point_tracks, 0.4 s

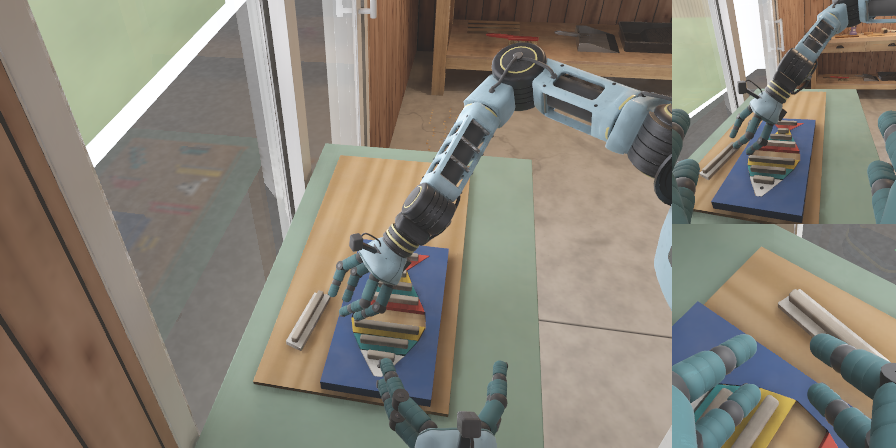R 20 138 1029, -60 74 29, -38 -59 71, 32, tips 19 -24 131, 19 24 131, -19 24 131, -19 -24 131. L 124 183 681, 1 -60 80, 100 2 1, 112, tips 19 66 131, 19 -66 131, -19 -66 131, -19 66 131. Base. Camera 866, -5 -76 -65
0: (389.2, 251.9, 0.994)
1: (352.3, 311.5, 1.011)
2: (340.5, 291.3, 1.048)
3: (0.019, -0.024, 0.131)
4: (0.019, 0.024, 0.131)
5: (-0.019, 0.024, 0.131)
6: (-0.019, -0.024, 0.131)
10: (457.4, 476.7, 0.585)
11: (496.9, 380.6, 0.682)
12: (384.6, 378.2, 0.680)
13: (0.019, 0.066, 0.131)
14: (0.019, -0.066, 0.131)
15: (-0.019, -0.066, 0.131)
16: (-0.019, 0.066, 0.131)
base: (0.000, 0.000, 0.000)

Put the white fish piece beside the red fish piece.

0: (349.1, 235.0, 1.032)
1: (330.4, 301.9, 1.028)
2: (309.2, 288.2, 1.055)
10: (457.3, 476.7, 0.585)
11: (496.9, 380.7, 0.681)
12: (384.5, 378.4, 0.680)
